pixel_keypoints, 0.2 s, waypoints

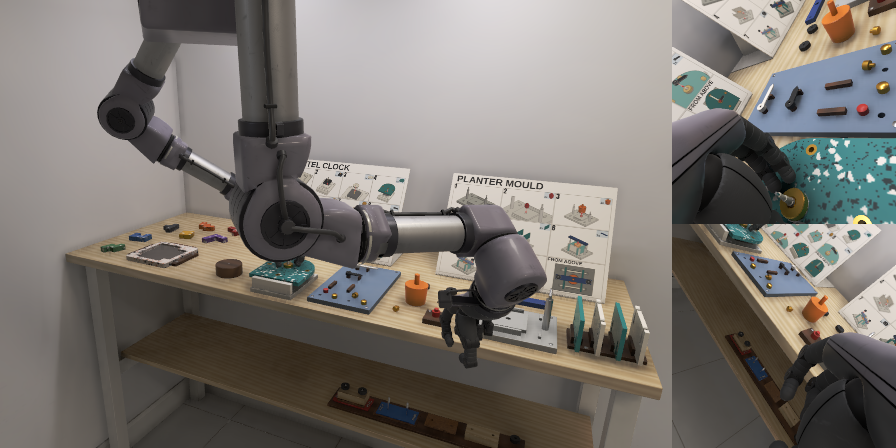R 202 216 786, -4 95 30, -6 -30 95, 20, tips 15 22 108, 23 71 110, 5 43 74, -11 40 66, -27 38 59. L -125 99 1248, -3 96 27, -94 7 -33, 34, tips 15 -22 124, 23 -71 125, 5 -72 125, -11 -40 66, -27 -38 59. Base. Camera 511, 2 -96 -28

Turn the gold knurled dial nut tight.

R629594500623702503617685497t500500500i500500500m500500500r500500500l500500500 L452490498443559494461552504t500500500i500500500m500500500r500500500l500500499 B500500500
